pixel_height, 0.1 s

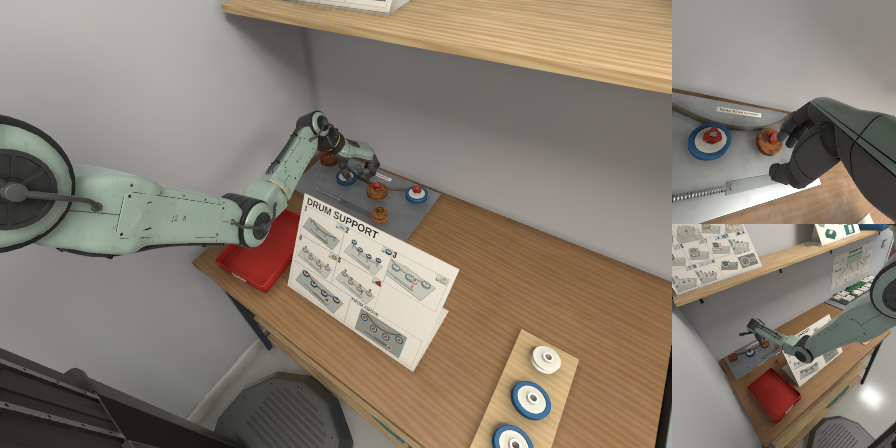R -3 717 815, 0 100 -1, 95 0 32, 40, tips 19 27 149, 31 86 150, 8 86 150, -13 48 80. Base. Camera 855, -8 76 65, 99 10 0

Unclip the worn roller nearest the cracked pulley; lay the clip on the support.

R362172140501484499501t500500500i500500500m500500500r500500500 B500500500
